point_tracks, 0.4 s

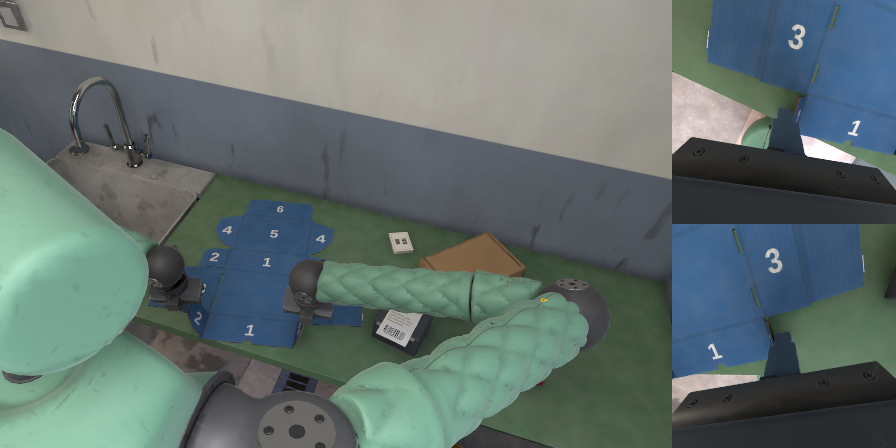R -66 233 1253, -5 55 83, 99 15 -4, 0. L -366 205 1264, 0 56 83, 100 4 -3, 0. Base. Camera 1111, 4 -72 -70
0: (308.3, 297.4, 1.153)
1: (304.0, 317.8, 1.254)
2: (312.1, 319.1, 1.253)
10: (173.2, 284.3, 1.164)
11: (190.1, 306.8, 1.264)
12: (182.0, 306.4, 1.264)
base: (0.000, 0.000, 0.000)

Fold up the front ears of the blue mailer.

0: (300.1, 286.3, 1.174)
1: (287.0, 314.6, 1.257)
2: (295.0, 316.4, 1.259)
10: (187.1, 275.5, 1.184)
11: (207.7, 307.1, 1.264)
12: (200.0, 307.3, 1.267)
